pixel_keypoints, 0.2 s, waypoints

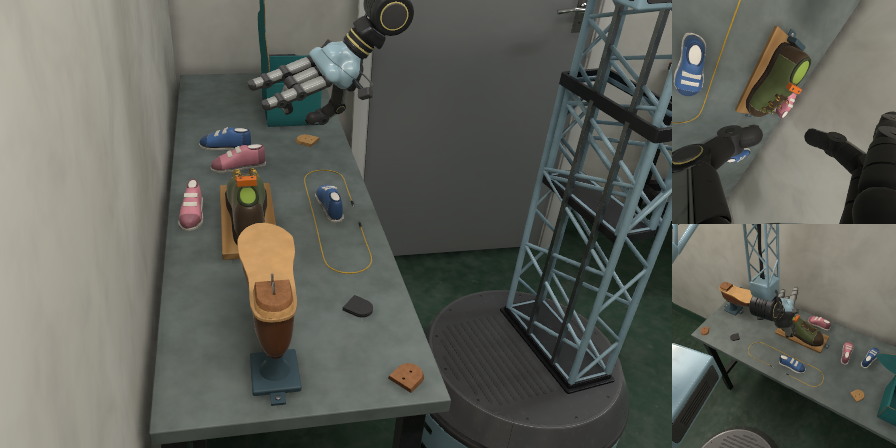R -78 -225 1328, -64 67 37, -59 -13 -80, 52, tips 0 -39 161, 30 123 159, 0 36 163, -30 123 159. Camera 818, 4 -83 -56

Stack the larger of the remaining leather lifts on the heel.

R498261541475328548452320545t500500500i500502498m500501500r500502498
